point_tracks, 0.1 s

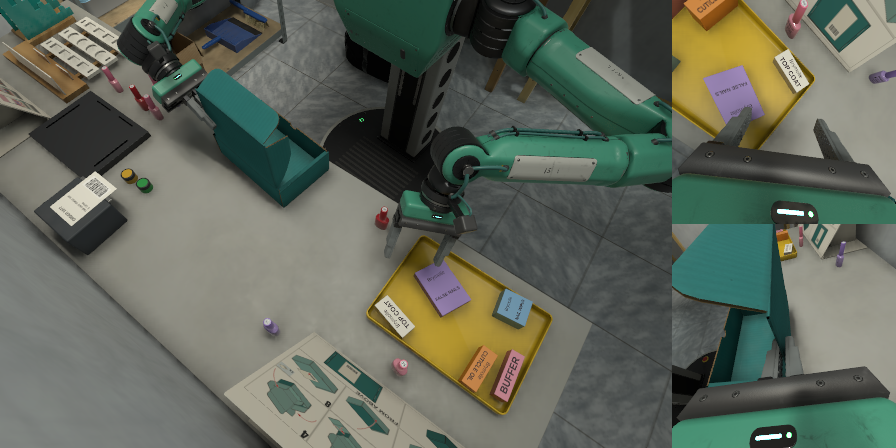R -266 -223 811, 65 73 21, -65 68 -34, 6. L 146 57 697, -20 78 59, -98 -17 -11, 87. Base. Camera 752, -1 -46 -89
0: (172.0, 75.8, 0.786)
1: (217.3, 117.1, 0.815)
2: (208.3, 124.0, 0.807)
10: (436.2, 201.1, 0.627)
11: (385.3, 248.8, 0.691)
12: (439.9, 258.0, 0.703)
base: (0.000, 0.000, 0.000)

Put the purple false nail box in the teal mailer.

0: (172.1, 76.2, 0.786)
1: (216.4, 118.2, 0.815)
2: (209.4, 123.6, 0.808)
10: (444.8, 213.2, 0.618)
11: (407.3, 270.2, 0.684)
12: (461.5, 258.1, 0.704)
